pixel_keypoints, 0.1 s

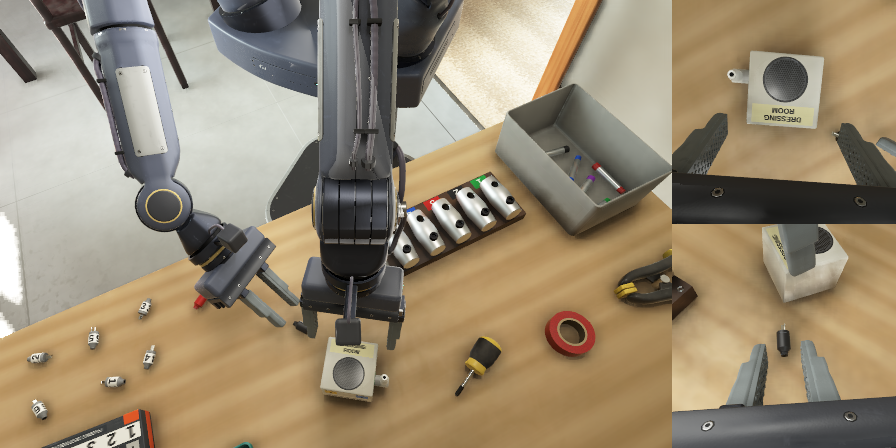R -78 126 637, 65 68 32, -47 70 -53, 28. L 21 144 569, 1 71 70, -98 -11 13, 94. Camera 648, -6 -51 -86

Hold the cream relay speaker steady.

R398560512 L517596536475666530558684532
